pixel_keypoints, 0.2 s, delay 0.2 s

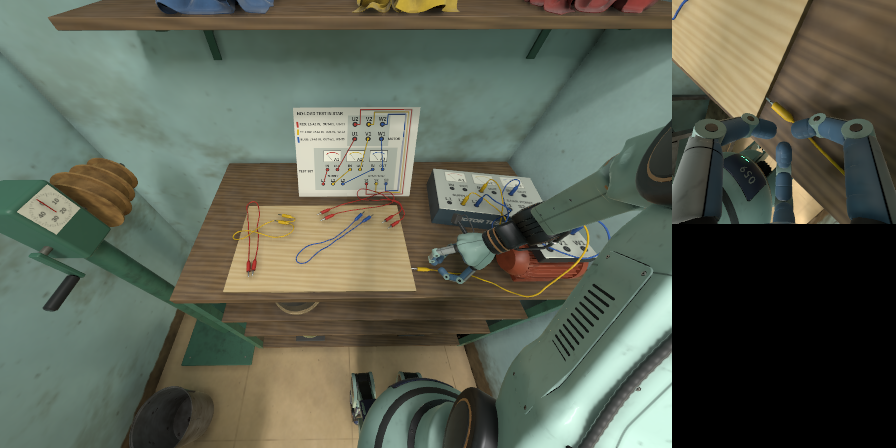R 286 118 640, -56 47 68, 83 38 41, 19, tips 0 -17 132, 15 9 133, -15 9 133. Base. Camera 1521, 0 -60 -80

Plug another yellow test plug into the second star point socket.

R637537506592558502603565508i500500500m500500500 B500500500
